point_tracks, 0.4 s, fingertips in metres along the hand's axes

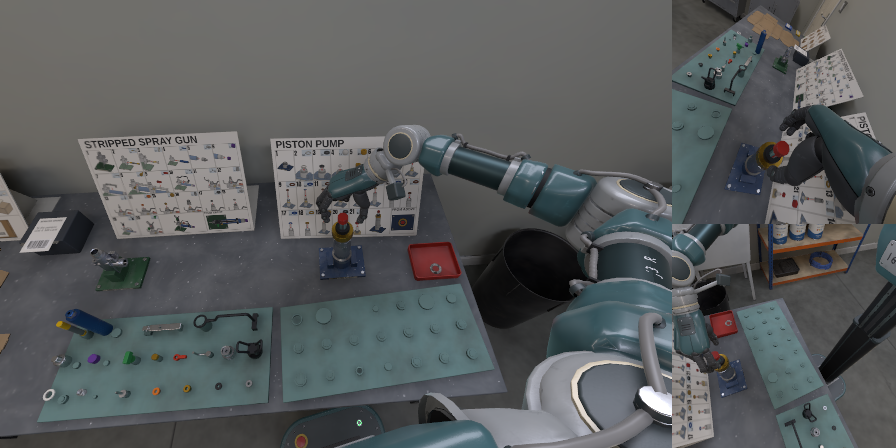R 17 -16 680, -4 66 75, -99 -11 4, 60, tips 15 9 124, 23 84 125, 6 84 125, -10 40 65, -21 39 59. Base. Head -15 55. Camera 783, 0 -57 -82
0: (346.1, 175.3, 0.590)
1: (359.9, 218.0, 0.679)
2: (325.3, 214.3, 0.682)
3 thumb: (0.015, 0.009, 0.124)
4 index: (0.023, 0.084, 0.125)
5 middle: (0.006, 0.084, 0.125)
6 ring: (-0.010, 0.040, 0.065)
7 little: (-0.021, 0.039, 0.059)
base: (0.000, 0.000, 0.000)
head: (-0.261, 0.959)

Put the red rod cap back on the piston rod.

0: (359.7, 160.8, 0.535)
1: (372.8, 209.2, 0.624)
2: (335.1, 205.2, 0.627)
6 ring: (-0.010, 0.040, 0.066)
head: (-0.260, 0.959)
